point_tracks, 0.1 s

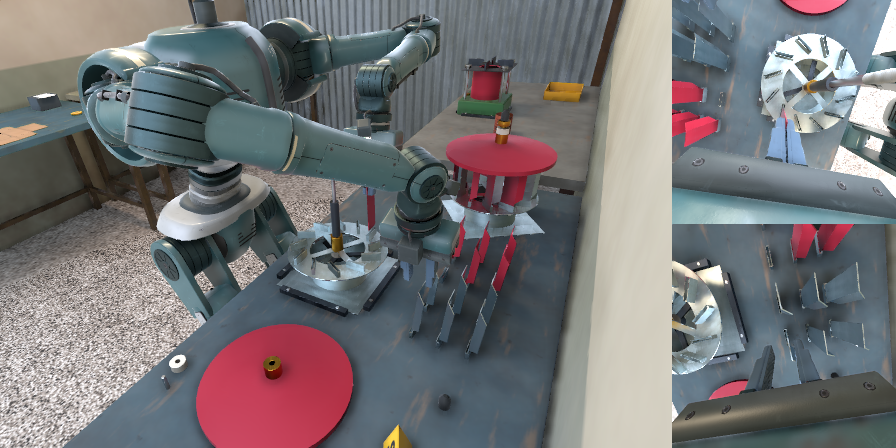R 140 86 671, 15 73 67, 86 23 -45, 28. L 70 -73 827, -3 94 35, -87 -20 46, 0. Base. Camera 561, -6 -85 -52
0: (417.6, 222.1, 0.591)
1: (405.0, 270.1, 0.682)
2: (432.3, 278.5, 0.660)
10: (372.3, 128.5, 0.786)
11: (364.3, 186.9, 0.832)
12: (373.2, 188.4, 0.823)
base: (0.000, 0.000, 0.000)

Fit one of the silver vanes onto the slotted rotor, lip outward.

0: (417.6, 223.3, 0.592)
1: (405.0, 271.1, 0.683)
2: (432.2, 279.4, 0.661)
10: (372.2, 129.1, 0.786)
11: (364.3, 187.4, 0.832)
12: (373.1, 189.0, 0.823)
